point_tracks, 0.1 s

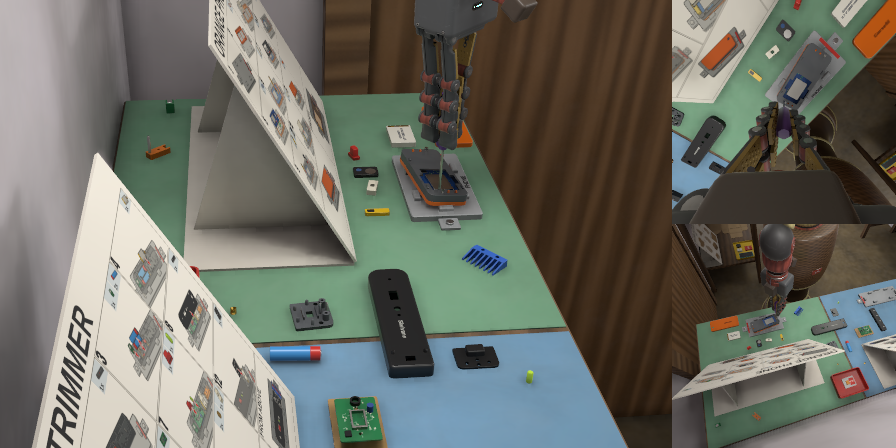R 129 -115 1121, -2 85 53, 68 -38 63, 14. Base. Camera 1418, 2 -85 -53
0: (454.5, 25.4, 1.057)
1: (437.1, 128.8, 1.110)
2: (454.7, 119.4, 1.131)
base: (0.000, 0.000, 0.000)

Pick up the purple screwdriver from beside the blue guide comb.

0: (455.1, 25.6, 1.059)
1: (445.5, 128.9, 1.112)
2: (447.3, 119.6, 1.133)
